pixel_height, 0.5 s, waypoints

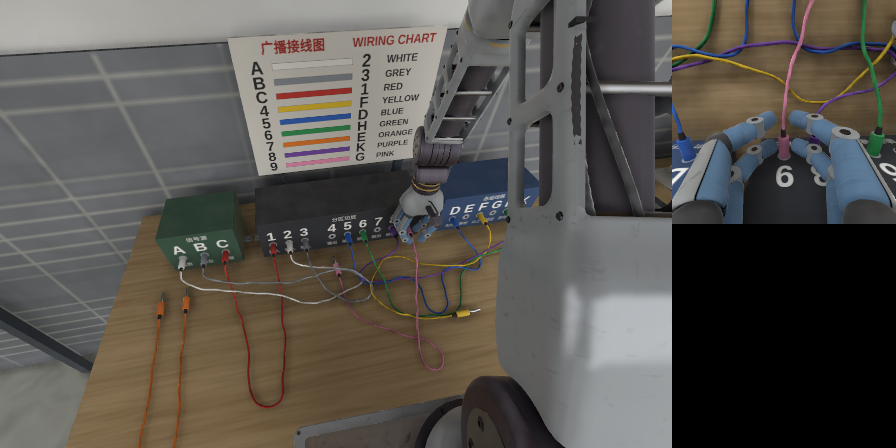R 193 577 511, 0 100 0, -98 0 -18, 13, tips 18 -16 146, 18 14 146, -18 16 146, -18 -16 146. Base. Head -10 47. Camera 637, 0 73 68, 100 0 0

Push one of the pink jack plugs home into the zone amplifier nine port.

R402243100498479499509t500497500i500505501m500504500r500497501 B500499500
